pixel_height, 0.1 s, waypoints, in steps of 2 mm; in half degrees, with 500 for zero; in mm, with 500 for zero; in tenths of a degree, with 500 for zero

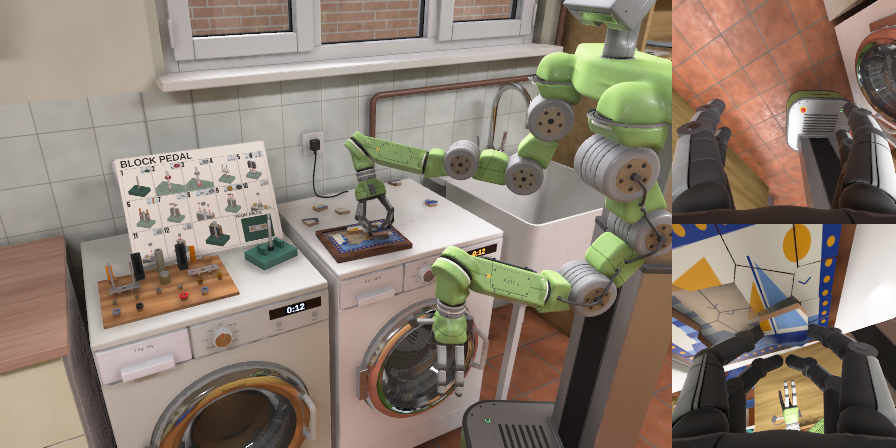R 123 696 1422, 23 90 -37, 97 -17 18, 45, tips 18 -29 147, 18 33 147, -18 9 141, -18 -9 141. L 236 793 910, 0 100 0, 5 0 100, 126, tips 18 74 147, 18 -74 147, -18 -74 147, -18 74 147. Base. Camera 1603, 0 43 90, 100 1 0

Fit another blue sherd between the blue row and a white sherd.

R378227453500499500486t500508498i500488498m500511504r500489504 L444365405 B500500500
